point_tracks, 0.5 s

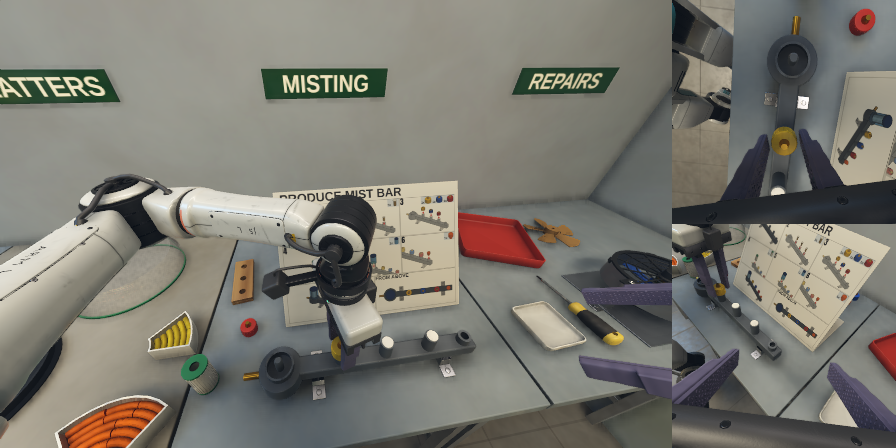R 360 143 310, -54 27 80, 68 -43 60, 128. L 10 216 395, 0 81 59, -39 -54 75, 44. Base. Head 15 36. Camera 504, 0 -81 -59
0: (779.1, 339.4, 0.214)
1: (595.9, 370.5, 0.266)
2: (594.2, 293.3, 0.354)
10: (341.7, 304.9, 0.324)
11: (333.7, 329.3, 0.418)
12: (348.4, 363.7, 0.371)
base: (0.000, 0.000, 0.000)
head: (0.266, 0.626)

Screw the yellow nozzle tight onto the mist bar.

0: (778.8, 339.3, 0.214)
1: (595.8, 370.5, 0.266)
2: (594.1, 293.3, 0.354)
10: (341.8, 305.1, 0.324)
11: (322.6, 344.3, 0.396)
12: (358.6, 346.8, 0.393)
